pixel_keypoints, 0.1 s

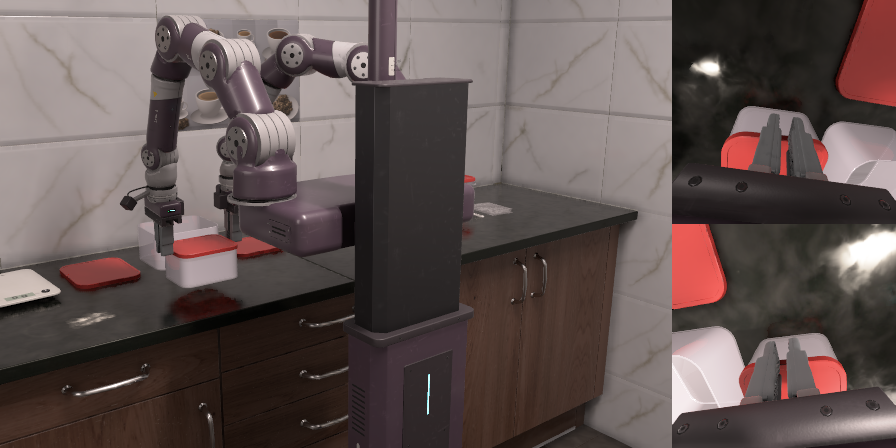R -251 28 1769, -4 94 33, 60 29 -75, 13. L -396 57 1665, -3 94 35, -60 -30 74, 13. Base. Camera 1411, 0 -97 -25

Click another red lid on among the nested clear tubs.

R395451500391518497397523500 L329467503330537503335542506 B500500500
